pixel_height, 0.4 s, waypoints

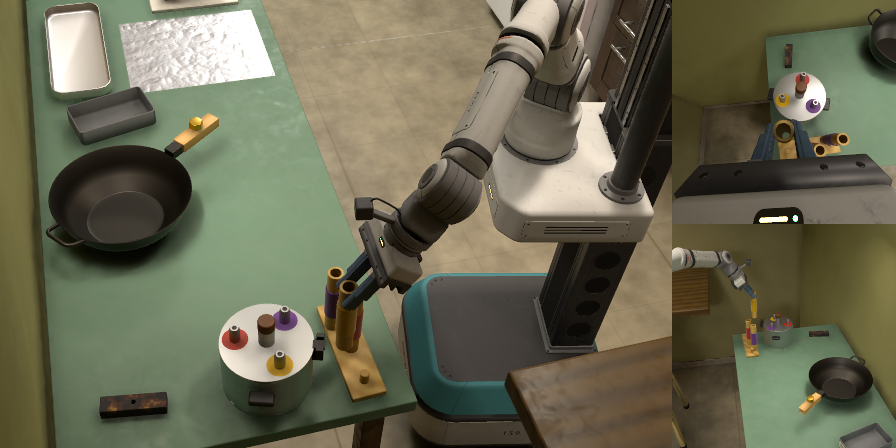R 66 996 809, -55 82 -13, -24 -1 97, 25. Camera 1250, 3 72 69, 100 -5 0

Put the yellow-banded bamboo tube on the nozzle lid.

R289290284500482500475
